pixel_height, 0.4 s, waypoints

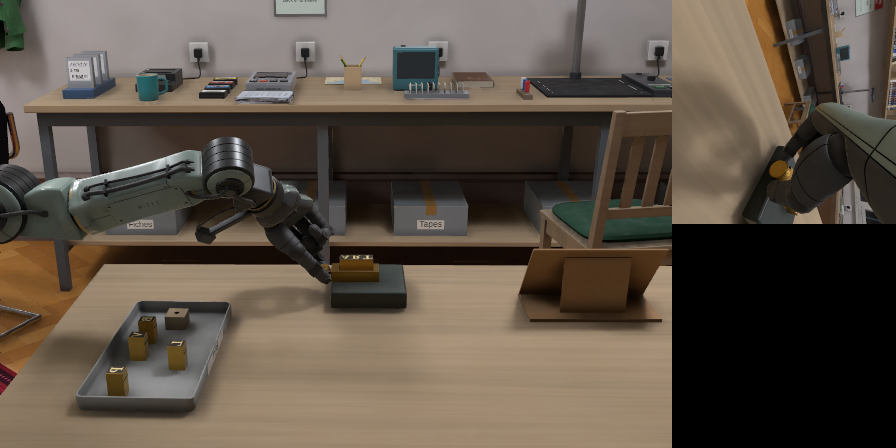R -27 505 1204, 61 79 -7, 2 7 100, 15, tips 19 30 148, 21 76 150, 8 52 89, -13 48 80. Base. Camera 550, 0 33 94, 100 1 0

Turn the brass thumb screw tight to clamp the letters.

R321268045525500499485t503525493i504476490m500500494r500500494 B500500500
